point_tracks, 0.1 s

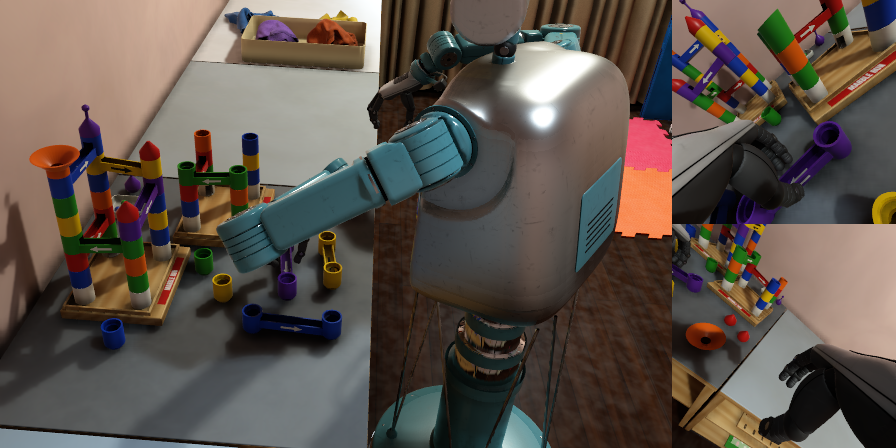R 137 -247 1716, -4 82 57, -99 -12 10, 57, tips 15 11 124, 21 82 126, 4 83 126. L -104 70 1444, -4 82 57, 100 -1 9, 31, tips 15 -24 125, 22 -69 126, 4 -69 125. Base. Camera 1663, 4 -82 -57
0: (394.8, 77.7, 1.648)
1: (405.8, 125.0, 1.712)
2: (374.9, 121.6, 1.720)
3: (0.015, 0.011, 0.124)
4: (0.021, 0.082, 0.126)
5: (0.004, 0.083, 0.126)
10: (284.8, 208.7, 1.376)
11: (297.0, 256.5, 1.447)
12: (272.8, 257.0, 1.442)
13: (0.015, -0.024, 0.125)
14: (0.022, -0.069, 0.126)
15: (0.004, -0.069, 0.125)
base: (0.000, 0.000, 0.000)

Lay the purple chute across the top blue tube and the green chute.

0: (394.8, 77.7, 1.648)
1: (405.8, 125.0, 1.712)
2: (374.8, 121.6, 1.720)
3: (0.015, 0.010, 0.124)
10: (284.9, 213.0, 1.382)
11: (294.9, 260.3, 1.452)
12: (274.9, 260.7, 1.448)
13: (0.015, -0.029, 0.125)
14: (0.022, -0.063, 0.126)
15: (0.004, -0.064, 0.125)
